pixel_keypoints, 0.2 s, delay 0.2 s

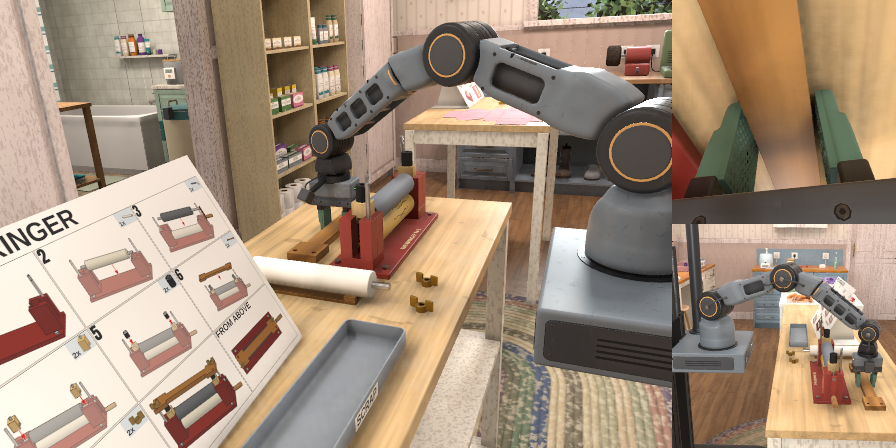R 2 2 1195, 6 94 34, -92 -8 39, 41. Base. Camera 420, -6 -94 -34

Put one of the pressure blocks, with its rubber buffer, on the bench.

R497416498515499496485494499
